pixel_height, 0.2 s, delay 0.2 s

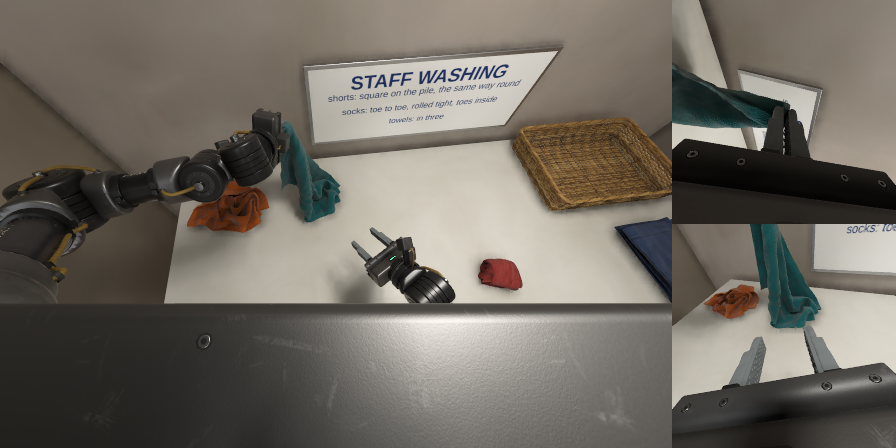R 75 601 263, -53 39 75, 80 -7 60, 49. L -137 452 498, 11 44 89, 16 -89 42, 4. Base. Head 0 63. Camera 817, 0 89 45, 100 0 0

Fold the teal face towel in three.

R368238221503503507500 L281105420513497491496 B500500500 E499500
